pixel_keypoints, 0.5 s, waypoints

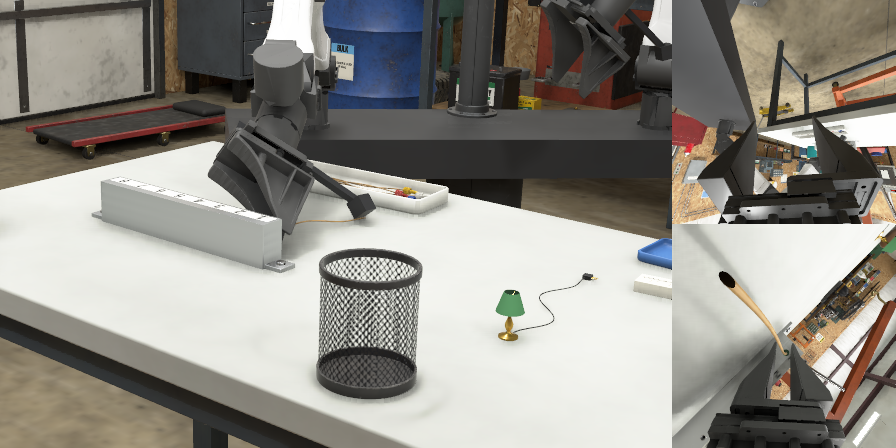R -57 8 1202, -16 62 -77, 53 -60 -60, 20. L 350 -209 1657, -64 76 12, 33 41 -85, 75. Camera 389, 3 -95 -30

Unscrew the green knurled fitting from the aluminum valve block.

R480393483437510492451501499 L787193500
